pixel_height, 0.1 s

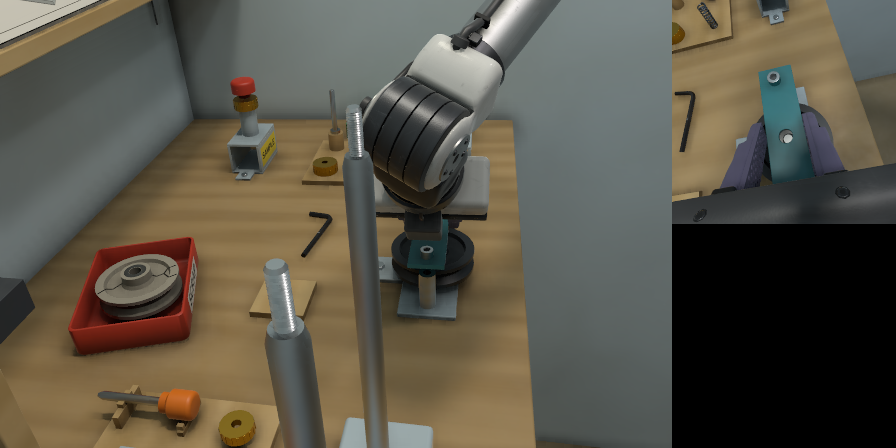R 73 344 561, 14 72 67, 98 0 -20, 35. Base. Camera 421, -4 52 85, 100 8 0

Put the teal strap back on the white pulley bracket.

R430215077500500500490 B500500500
